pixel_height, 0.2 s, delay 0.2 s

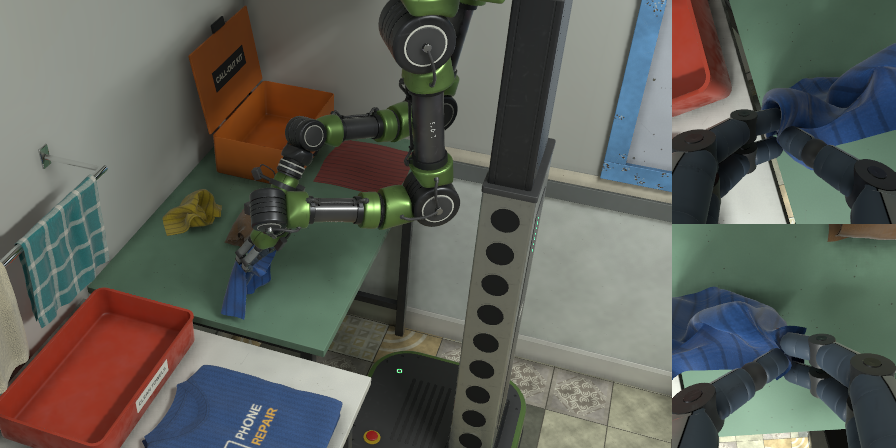R -133 1230 1621, -22 97 8, 34 0 94, 0, tips 0 -6 142, 12 6 144, -12 6 144. L -183 1240 1489, -45 88 16, 66 21 72, 0, tips 0 5 141, 12 -8 145, -12 -7 144. Base. Camera 1401, 1 60 80, 100 -1 0

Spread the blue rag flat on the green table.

R284229144499500496500t500517491i500486494m500486494 L260267137499495489500t500485492i500515493m500514493 B500500500
